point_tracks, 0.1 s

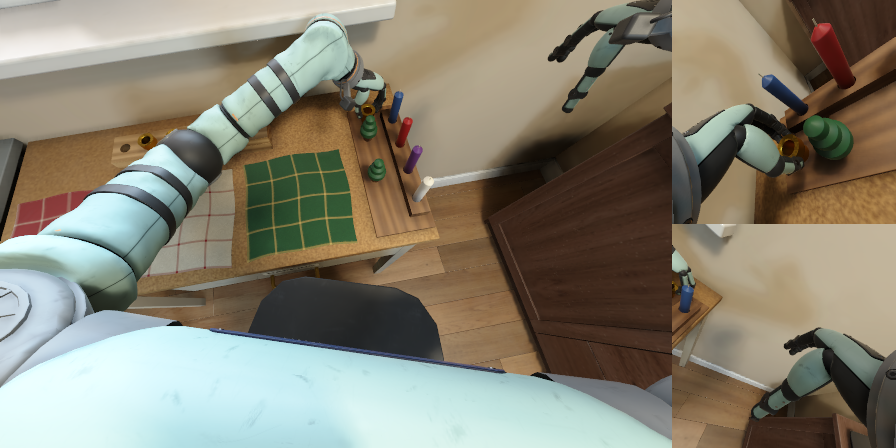R 337 -215 350, 3 32 95, 12 -94 31, 81, tips 13 -10 103, 18 89 104, 3 90 105. L 78 -273 570, 3 31 95, -87 47 -13, 29, tips 13 -17 104, 17 -59 106, 3 -59 105. Base. Head 7 59. Camera 1258, -3 -31 -95
0: (669.6, -30.4, 0.236)
1: (569.3, 104.4, 0.334)
2: (557.4, 53.1, 0.366)
3: (0.013, -0.010, 0.103)
4: (0.018, 0.089, 0.104)
5: (0.003, 0.090, 0.105)
10: (373.6, 61.8, 0.456)
11: (358.7, 113.7, 0.567)
12: (376.0, 105.4, 0.573)
13: (0.013, -0.017, 0.104)
14: (0.017, -0.059, 0.106)
15: (0.003, -0.059, 0.105)
base: (0.000, 0.000, 0.000)
head: (0.127, 1.033)

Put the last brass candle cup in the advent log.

0: (669.4, -30.2, 0.236)
1: (569.2, 104.4, 0.335)
2: (557.3, 53.1, 0.366)
10: (374.7, 53.4, 0.441)
11: (361.8, 107.2, 0.553)
12: (374.2, 101.3, 0.557)
13: (0.015, -0.037, 0.100)
14: (0.017, -0.046, 0.102)
15: (0.004, -0.052, 0.103)
